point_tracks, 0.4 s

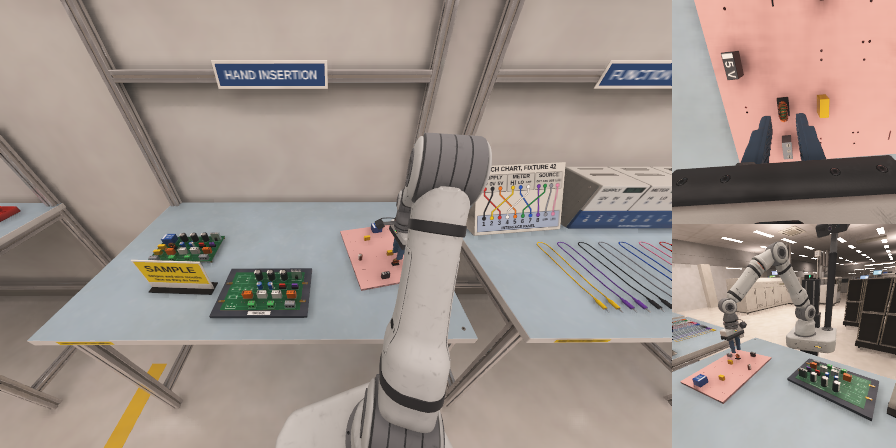R 227 107 824, 0 79 61, -20 -60 77, 26. Base. Head -17 38. Camera 658, 0 -79 -61
0: (402.7, 226.8, 0.750)
1: (399.3, 256.6, 0.806)
2: (394.1, 247.9, 0.841)
base: (0.000, 0.000, 0.000)
head: (-0.304, 0.660)

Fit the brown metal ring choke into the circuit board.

0: (401.4, 232.0, 0.763)
1: (398.2, 261.0, 0.819)
2: (393.2, 252.2, 0.855)
